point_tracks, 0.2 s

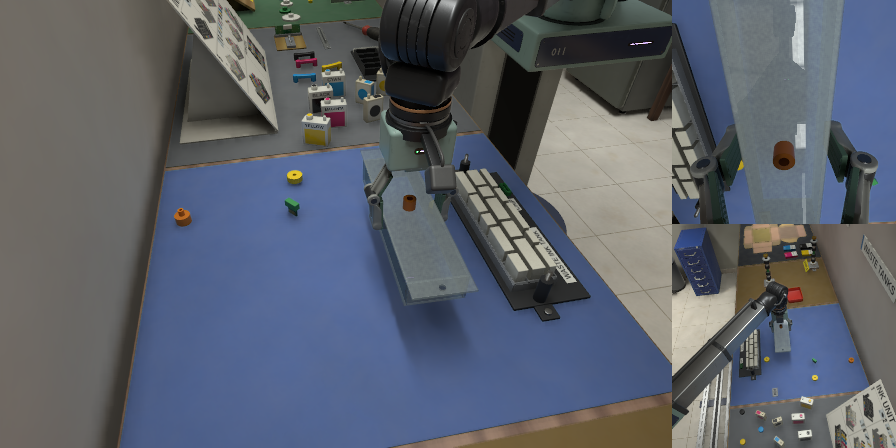R 90 -12 583, 2 75 66, -99 12 -10, 69. Base. Camera 480, -2 -75 -66
0: (416.2, 128.8, 0.504)
1: (441.8, 209.5, 0.587)
2: (372.4, 217.6, 0.579)
base: (0.000, 0.000, 0.000)

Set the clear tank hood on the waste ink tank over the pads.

0: (471.3, 112.9, 0.525)
1: (487.0, 192.7, 0.609)
2: (424.4, 200.4, 0.601)
